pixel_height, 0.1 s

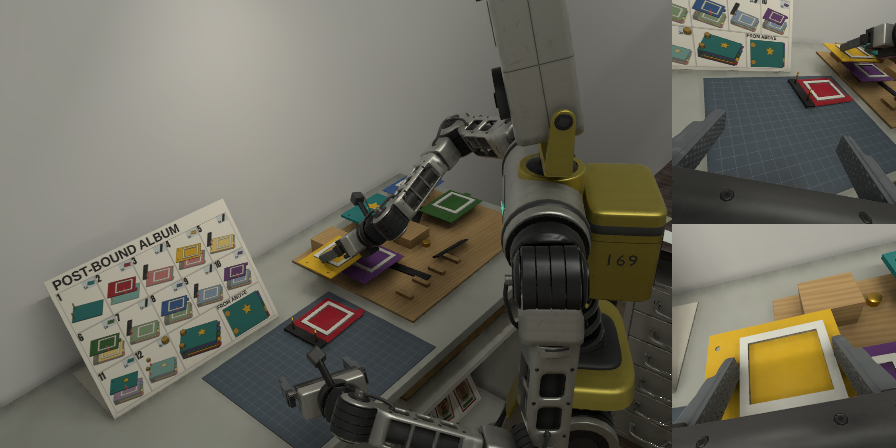R -64 879 1356, -58 62 53, 68 0 73, 92. L -105 847 900, -33 37 87, 94 0 35, 110. Base. Camera 973, -4 51 86, 100 8 0

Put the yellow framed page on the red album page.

R341262090500499500486 L315373126 B500500500
